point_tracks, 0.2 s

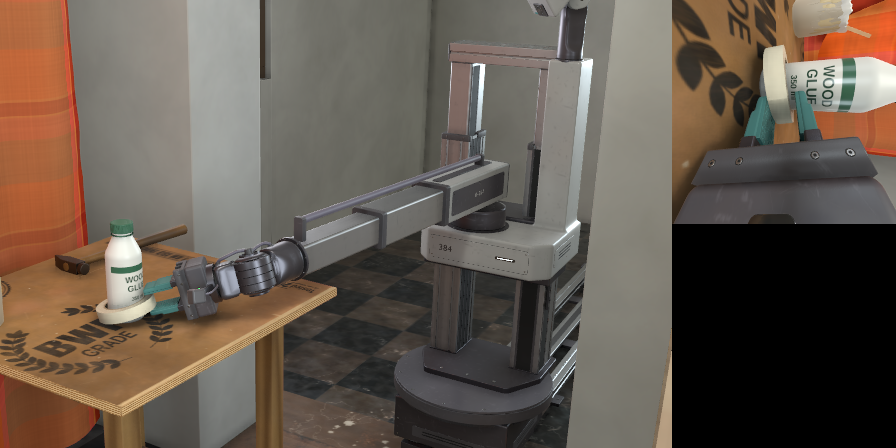R -323 132 1559, -97 24 3, -23 -93 -29, 28. Camera 624, 2 -96 -29
0: (219.0, 281.1, 1.555)
1: (157.9, 309.0, 1.566)
2: (149.9, 284.5, 1.552)

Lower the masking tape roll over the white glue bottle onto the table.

0: (219.4, 281.1, 1.555)
1: (160.1, 314.2, 1.569)
2: (148.6, 279.6, 1.549)
